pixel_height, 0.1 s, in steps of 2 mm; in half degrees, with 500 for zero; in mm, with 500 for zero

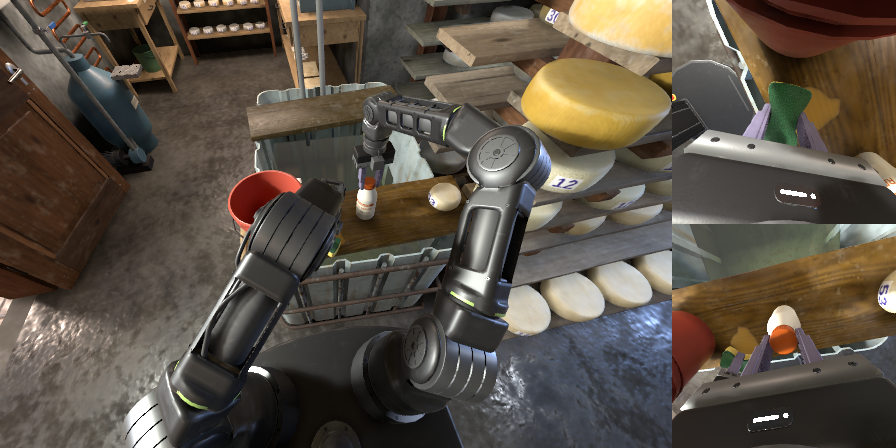R 108 621 586, 0 100 0, 97 0 23, 40. L -37 758 448, -8 100 3, 42 0 91, 43. Camera 1576, 0 82 57, 100 0 0

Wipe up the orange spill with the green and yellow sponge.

R368183477500500500490 L324241409500500500498
